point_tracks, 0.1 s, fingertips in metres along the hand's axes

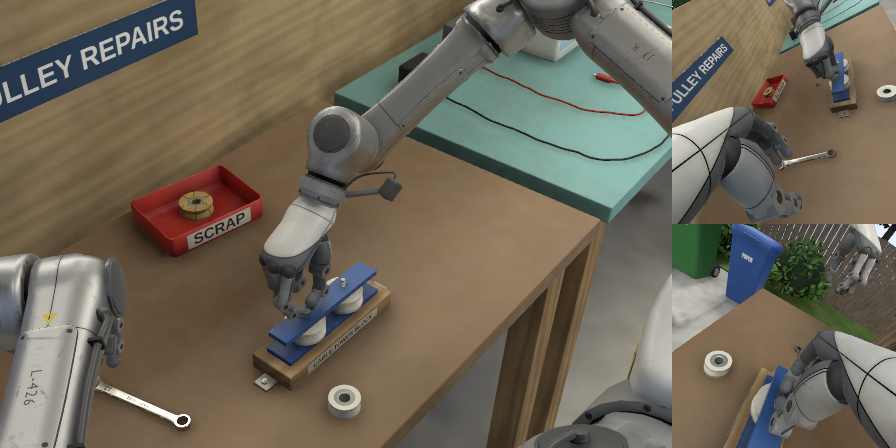R -42 115 1129, 6 86 51, -67 41 -62, 0, tips 18 39 122, 19 62 123, 7 48 68, -11 46 61. L -256 162 899, -1 79 61, -8 61 -79, 43, tips 14 -21 134, 26 -80 135, 7 -81 135, -11 -43 71. Base. Camera 861, 1 -79 -61
0: (296.5, 232.2, 1.068)
1: (308.8, 305.2, 1.135)
2: (298.3, 312.3, 1.123)
3 thumb: (0.018, 0.039, 0.122)
4 index: (0.019, 0.062, 0.123)
5 middle: (0.007, 0.048, 0.068)
6 ring: (-0.011, 0.046, 0.061)
10: (73.5, 292.1, 0.825)
11: (84.8, 398.5, 0.874)
12: (103.1, 353.7, 0.923)
13 thumb: (0.014, -0.021, 0.134)
14 index: (0.026, -0.080, 0.135)
15 middle: (0.007, -0.081, 0.135)
16 ring: (-0.011, -0.043, 0.071)
base: (0.000, 0.000, 0.000)

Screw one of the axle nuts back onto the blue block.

0: (304.3, 232.3, 1.070)
1: (311.6, 308.7, 1.132)
2: (297.4, 311.5, 1.126)
3 thumb: (0.018, 0.044, 0.120)
4 index: (0.020, 0.056, 0.120)
6 ring: (-0.011, 0.045, 0.061)
10: (73.3, 292.1, 0.825)
11: (84.6, 398.7, 0.874)
12: (102.9, 353.8, 0.923)
